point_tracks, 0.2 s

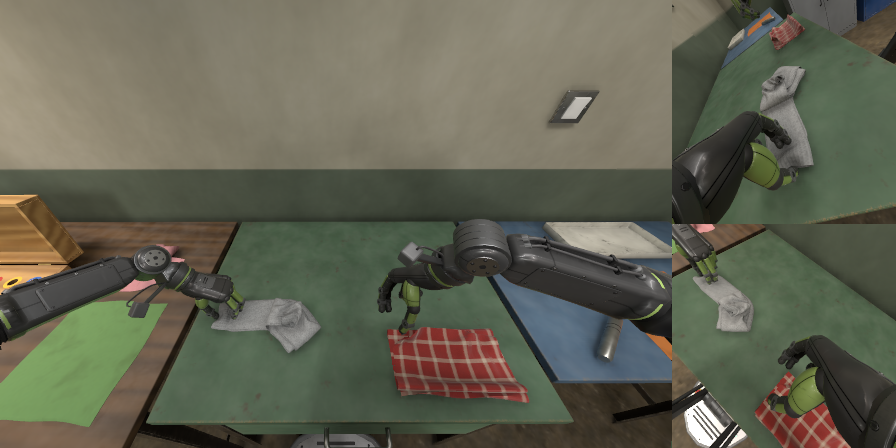R 118 187 456, -21 95 23, -32 -29 90, 48, tips 15 15 124, 24 78 126, 7 78 125, -10 40 66, -22 39 59. L -297 241 602, 3 80 59, -99 10 -9, 34, tips 15 -21 125, 24 -69 126, 7 -71 125, -10 -40 66, -22 -39 60. Base. Head 0 41. Camera 1412, 0 -75 -66
0: (410.0, 261.4, 0.428)
1: (403.2, 327.0, 0.425)
2: (384.5, 304.7, 0.487)
3: (0.015, 0.015, 0.124)
4: (0.024, 0.078, 0.126)
5: (0.007, 0.078, 0.125)
6: (-0.010, 0.040, 0.066)
7: (-0.022, 0.039, 0.059)
10: (208.3, 283.8, 0.531)
11: (214.1, 313.8, 0.600)
12: (235.0, 311.1, 0.605)
13: (0.015, -0.021, 0.125)
14: (0.024, -0.069, 0.126)
15: (0.007, -0.071, 0.125)
16: (-0.010, -0.040, 0.066)
17: (-0.022, -0.039, 0.060)
base: (0.000, 0.000, 0.000)
head: (0.000, 0.715)

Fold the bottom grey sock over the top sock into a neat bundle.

0: (410.0, 261.3, 0.428)
1: (403.2, 326.9, 0.425)
2: (384.5, 304.7, 0.487)
4: (0.024, 0.079, 0.126)
5: (0.006, 0.079, 0.125)
7: (-0.021, 0.039, 0.059)
10: (210.0, 284.7, 0.533)
11: (217.3, 314.5, 0.602)
12: (234.3, 312.3, 0.606)
13: (0.015, -0.027, 0.125)
14: (0.024, -0.064, 0.125)
15: (0.007, -0.067, 0.126)
17: (-0.021, -0.039, 0.060)
